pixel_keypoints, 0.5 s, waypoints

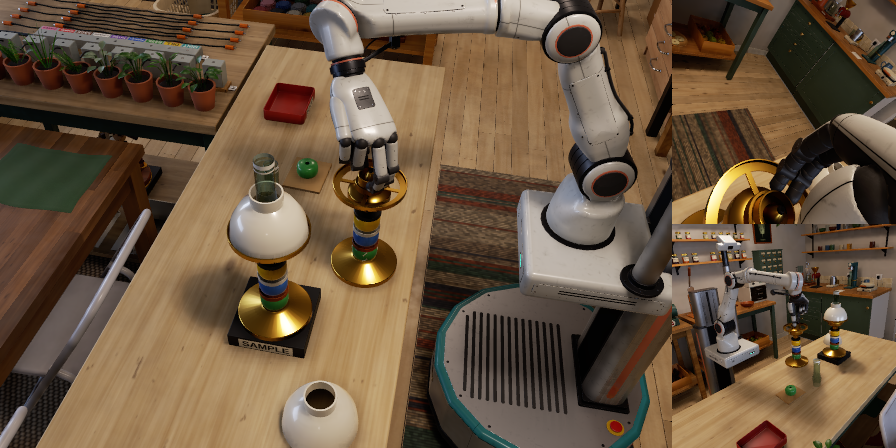R 67 -102 1210, -3 71 71, 38 66 -65, 43, tips 22 35 177, 34 99 178, 9 98 178, -15 61 79, -31 59 72. Base. Camera 1052, 2 -71 -71

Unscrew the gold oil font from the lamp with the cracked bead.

R536346499525405502540437497t499495500i500503500m500504500r500500500l501500500 B500500500
